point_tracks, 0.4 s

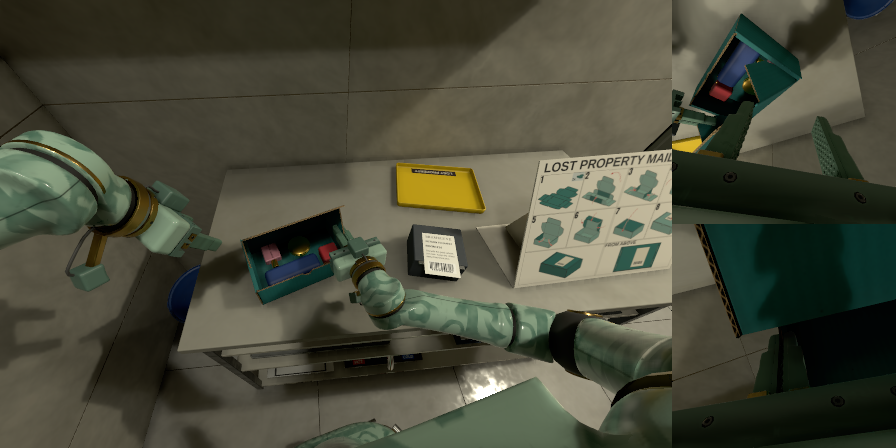R 8 15 614, -40 -61 69, -92 29 -28, 2. L -229 14 434, 13 23 96, -81 -54 24, 60. Base. Head -17 50. Camera 585, 0 -64 -77
0: (362.1, 266.2, 0.531)
1: (342.5, 228.0, 0.617)
2: (333.9, 230.7, 0.611)
10: (134.6, 211.3, 0.318)
11: (181.2, 218.5, 0.443)
12: (214.2, 244.8, 0.424)
base: (0.000, 0.000, 0.000)
head: (-0.294, 0.875)

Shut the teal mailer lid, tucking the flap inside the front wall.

0: (362.1, 266.2, 0.532)
1: (342.2, 227.9, 0.617)
2: (334.3, 230.4, 0.611)
10: (189.6, 147.8, 0.352)
11: (227.3, 186.0, 0.474)
12: (240.8, 216.0, 0.432)
